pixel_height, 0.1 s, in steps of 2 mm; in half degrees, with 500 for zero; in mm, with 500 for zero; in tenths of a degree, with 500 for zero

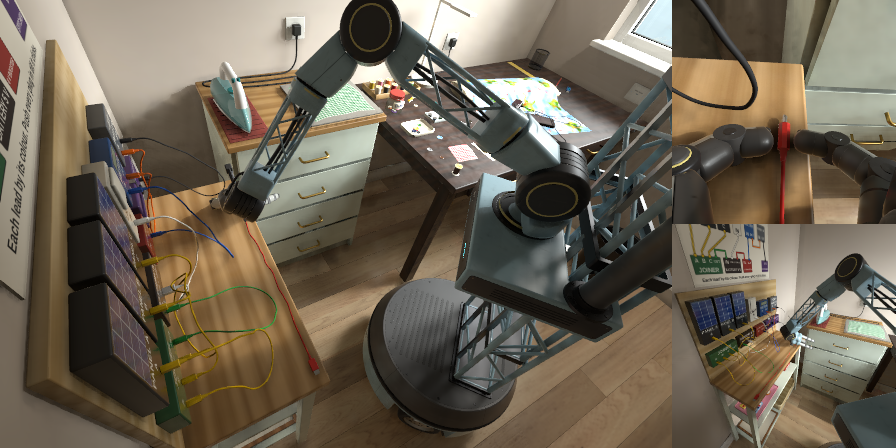R -248 771 766, -30 65 70, 90 -4 43, 18, tips 0 -22 157, 30 123 158, 0 19 160, -30 124 157. Base. Camera 1519, 8 75 66, 99 -10 0

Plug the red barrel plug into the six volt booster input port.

R236198371500500499492t500504501i500501499m500495500r500500500 B500500500
